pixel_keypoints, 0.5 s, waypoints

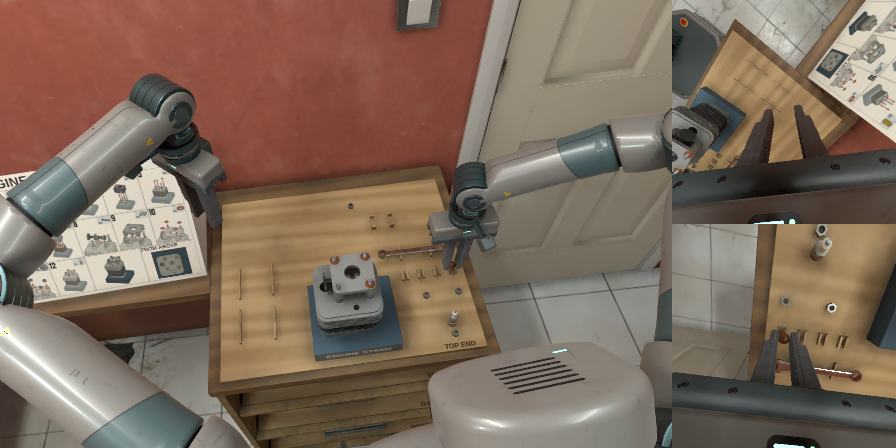R 256 84 1118, 4 59 81, -99 12 -4, 17. L -236 -18 932, 4 59 81, -81 -46 37, 32. Base. Camera 1017, -4 -59 -81

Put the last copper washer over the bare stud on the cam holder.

R582472323585529339568532339 L353418500 B500500500
